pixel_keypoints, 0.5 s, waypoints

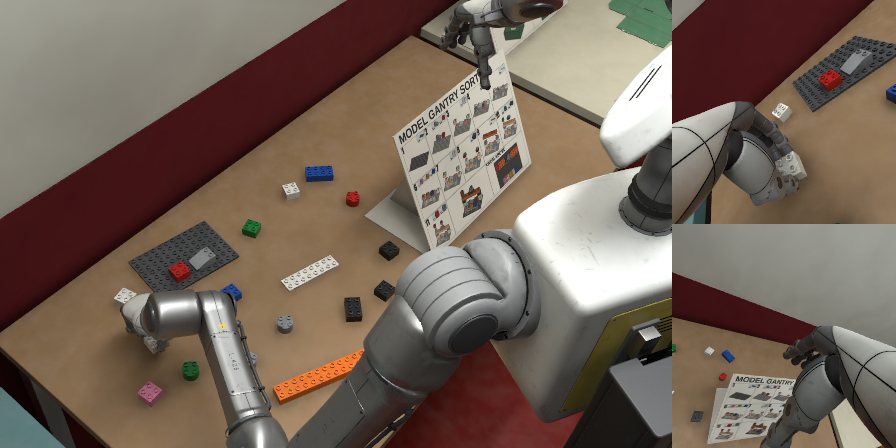R 223 -279 1369, -6 67 74, -37 -70 61, 104, tips 9 -10 133, 25 112 135, 7 113 135, -11 113 131. L -341 213 1490, -7 67 74, 67 58 -46, 25, tips 15 -28 134, 24 -69 136, 6 -70 135, -11 -45 63. Base. Camera 1306, 7 -67 -74

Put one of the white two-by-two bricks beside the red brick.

R641166500644289500611228500 L311525529323593530314579525t505459481i497524491m499520491r500497497 B500500500
